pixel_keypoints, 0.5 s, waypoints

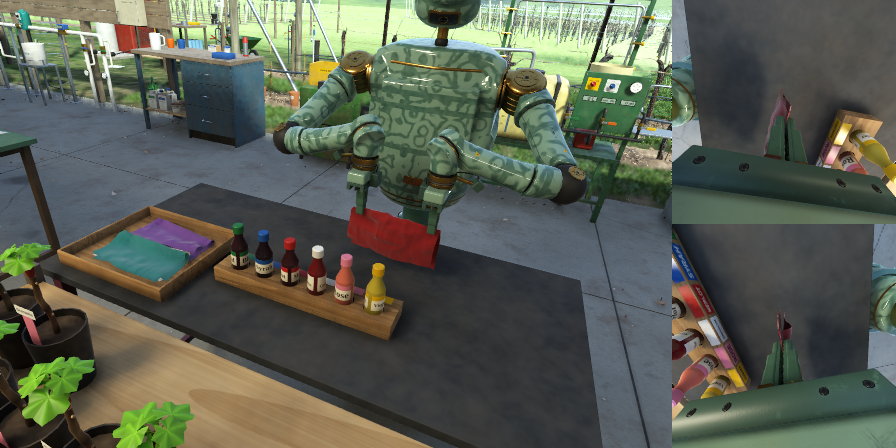R 68 -42 1122, -5 88 48, 44 -41 80, 2. L 244 11 1049, -5 87 48, -45 41 -80, 2. Base. Camera 666, 5 -88 -48

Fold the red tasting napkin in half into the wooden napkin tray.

R527414500523477503524474497 L602440500593507503595503497 B502362467
